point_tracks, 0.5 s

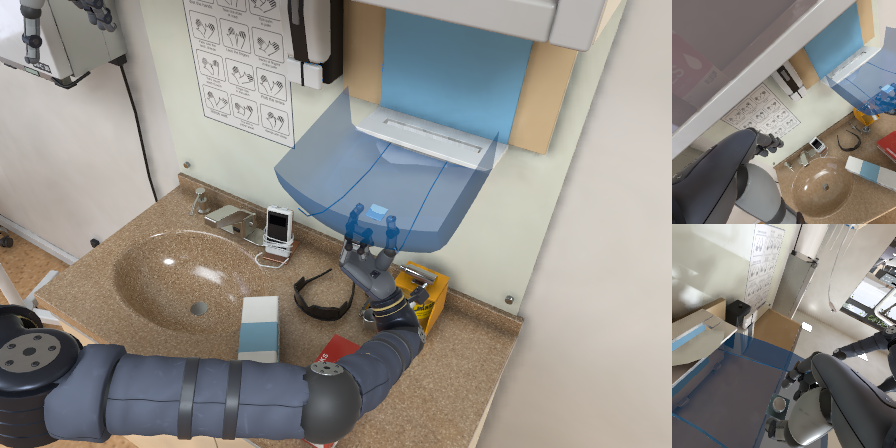R 64 -12 904, 14 -86 -49, -85 -36 39, 27, tips 16 18 125, 15 76 125, 6 43 74, -10 40 65, -21 39 58. L -348 -245 716, 0 74 67, -53 57 -63, 96, tips 15 12 123, 21 -106 124, 4 -106 125, -13 -107 122, -28 -104 102. Camera 1042, 0 -74 -67
0: (361.7, 274.8, 0.963)
1: (385.8, 221.0, 0.895)
2: (361.2, 211.0, 0.914)
3: (0.016, 0.018, 0.125)
4: (0.015, 0.076, 0.125)
5: (0.006, 0.043, 0.074)
6: (-0.010, 0.040, 0.065)
7: (-0.021, 0.039, 0.058)
10: (36.4, -63.6, 0.636)
11: (31.4, 52.9, 0.680)
12: (105.2, 21.4, 0.753)
13: (0.015, 0.012, 0.123)
14: (0.021, -0.106, 0.124)
15: (0.004, -0.106, 0.125)
16: (-0.013, -0.107, 0.122)
17: (-0.028, -0.104, 0.102)

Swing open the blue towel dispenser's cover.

0: (316.6, 272.8, 1.033)
1: (345.3, 229.9, 0.961)
2: (329.2, 216.2, 0.980)
3: (0.015, 0.021, 0.125)
4: (0.015, 0.073, 0.125)
5: (0.006, 0.044, 0.075)
7: (-0.021, 0.039, 0.059)
10: (35.9, -63.6, 0.636)
11: (31.0, 53.0, 0.680)
12: (104.8, 21.4, 0.753)
